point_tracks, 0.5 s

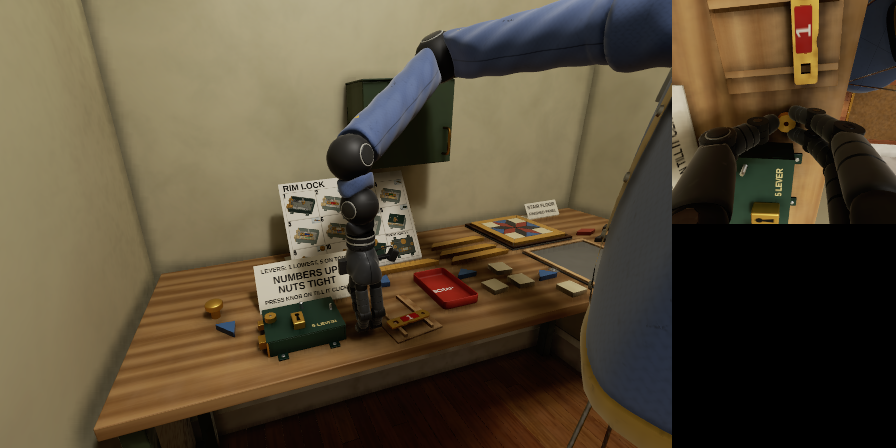R 61 211 745, 6 94 34, 28 31 -91, 11, tips 0 -17 176, 15 15 178, -15 16 178. Base. Camera 484, -5 -94 -34
0: (360.7, 269.3, 0.704)
1: (360.0, 313.1, 0.759)
2: (364.8, 320.9, 0.732)
3: (0.000, -0.017, 0.176)
4: (0.015, 0.015, 0.178)
5: (-0.015, 0.016, 0.178)
base: (0.000, 0.000, 0.000)

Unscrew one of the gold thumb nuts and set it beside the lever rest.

0: (361.6, 273.8, 0.708)
1: (361.5, 318.4, 0.758)
2: (364.7, 323.6, 0.740)
3: (0.000, -0.003, 0.170)
4: (0.015, 0.004, 0.174)
5: (-0.015, 0.003, 0.173)
